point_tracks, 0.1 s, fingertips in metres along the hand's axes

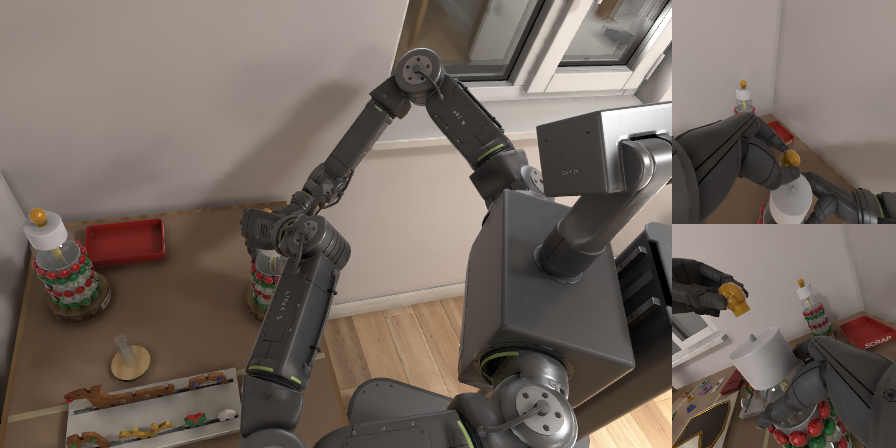R -124 60 903, -6 93 -37, -99 -10 -10, 66, tips 12 -2 106, 17 76 106, 4 77 106, -10 78 102, -24 89 84. L -126 -14 810, -5 -11 99, 99 14 7, 10, tips 13 -23 104, 13 -53 105, 6 -38 52, -9 -36 47, -19 -35 43. Base. Camera 915, 14 -65 -74
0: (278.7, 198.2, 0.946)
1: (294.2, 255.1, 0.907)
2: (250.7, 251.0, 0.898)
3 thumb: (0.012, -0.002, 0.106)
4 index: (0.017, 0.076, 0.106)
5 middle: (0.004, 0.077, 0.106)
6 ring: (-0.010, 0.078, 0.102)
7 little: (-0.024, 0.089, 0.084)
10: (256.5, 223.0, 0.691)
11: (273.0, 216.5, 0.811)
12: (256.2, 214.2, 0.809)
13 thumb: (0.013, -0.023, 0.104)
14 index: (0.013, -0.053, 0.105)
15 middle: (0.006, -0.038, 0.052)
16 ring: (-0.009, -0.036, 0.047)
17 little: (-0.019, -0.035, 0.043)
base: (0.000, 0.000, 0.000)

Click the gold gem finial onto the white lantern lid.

0: (278.5, 198.4, 0.947)
1: (290.2, 254.8, 0.907)
2: (254.3, 251.5, 0.899)
3 thumb: (0.013, 0.010, 0.107)
4 index: (0.017, 0.064, 0.106)
5 middle: (0.004, 0.073, 0.105)
6 ring: (-0.012, 0.076, 0.103)
10: (265.6, 224.7, 0.705)
11: (281.1, 218.3, 0.825)
12: (270.2, 216.3, 0.824)
13 thumb: (0.016, -0.057, 0.089)
14 index: (0.019, -0.021, 0.088)
15 middle: (0.006, -0.037, 0.053)
17 little: (-0.018, -0.035, 0.043)
